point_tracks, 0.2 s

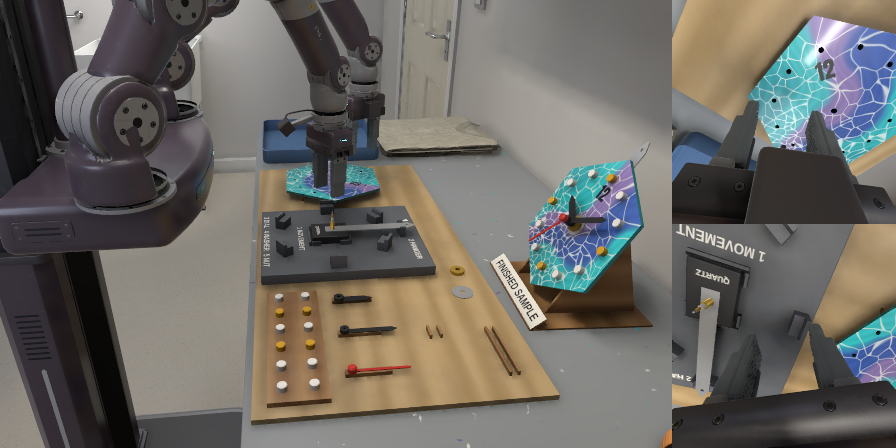R -14 -77 1091, -1 89 45, -57 -38 73, 50. L 62 -188 1302, -1 89 45, -82 25 -51, 51. Base. Camera 530, 0 -89 -46
0: (328.1, 126.5, 1.037)
1: (337.9, 190.4, 1.066)
2: (318.6, 179.1, 1.117)
10: (362.3, 94.6, 1.248)
11: (348.8, 147.3, 1.284)
12: (372.4, 142.0, 1.320)
base: (0.000, 0.000, 0.000)

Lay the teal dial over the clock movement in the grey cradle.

0: (312.1, 126.3, 1.090)
1: (325.7, 185.8, 1.126)
2: (300.2, 177.7, 1.164)
10: (359.3, 97.0, 1.285)
11: (343.9, 146.3, 1.334)
12: (371.8, 144.6, 1.347)
